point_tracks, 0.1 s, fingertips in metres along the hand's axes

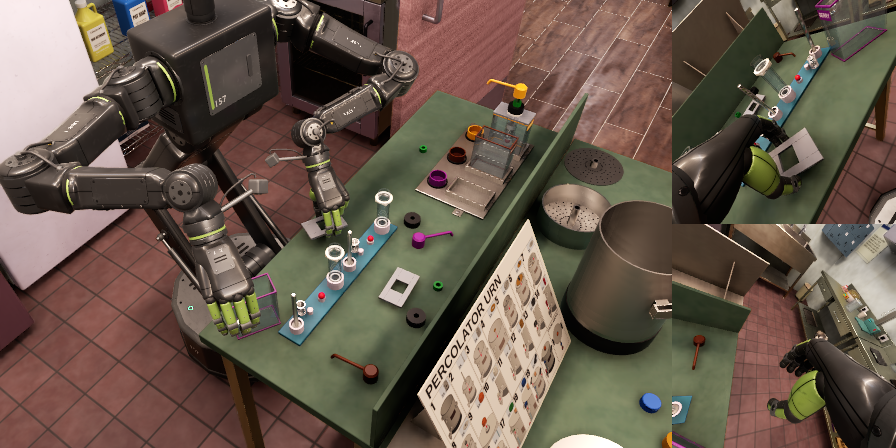R -156 140 972, 1 69 72, 47 64 -61, 50, tips 15 14 124, 21 79 125, 4 80 125, -12 80 122, -27 82 109. L -26 -2 1414, 2 69 72, -45 -64 62, 52, tips 16 -13 125, 24 -80 125, 6 -80 125, -10 -41 58, -21 -40 52. Base. Camera 1066, -1 -69 -73
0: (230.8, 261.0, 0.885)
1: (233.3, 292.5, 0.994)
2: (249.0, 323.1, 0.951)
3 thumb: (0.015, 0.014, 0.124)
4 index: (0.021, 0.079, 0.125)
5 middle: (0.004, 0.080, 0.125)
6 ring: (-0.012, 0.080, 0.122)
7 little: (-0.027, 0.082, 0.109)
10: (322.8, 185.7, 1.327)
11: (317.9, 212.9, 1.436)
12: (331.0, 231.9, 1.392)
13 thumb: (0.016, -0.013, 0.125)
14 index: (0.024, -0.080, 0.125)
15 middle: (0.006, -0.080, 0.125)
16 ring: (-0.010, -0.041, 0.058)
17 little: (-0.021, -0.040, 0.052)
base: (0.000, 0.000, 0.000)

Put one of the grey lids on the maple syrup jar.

0: (230.7, 261.1, 0.885)
1: (233.2, 292.5, 0.994)
2: (248.8, 323.3, 0.951)
3 thumb: (0.015, 0.015, 0.124)
4 index: (0.021, 0.080, 0.125)
5 middle: (0.004, 0.079, 0.125)
6 ring: (-0.012, 0.081, 0.122)
10: (322.8, 170.2, 1.293)
11: (319.1, 201.1, 1.397)
12: (329.8, 216.2, 1.362)
13 thumb: (0.016, -0.023, 0.124)
14 index: (0.023, -0.075, 0.125)
15 middle: (0.006, -0.075, 0.124)
16 ring: (-0.011, -0.042, 0.057)
17 little: (-0.021, -0.041, 0.051)
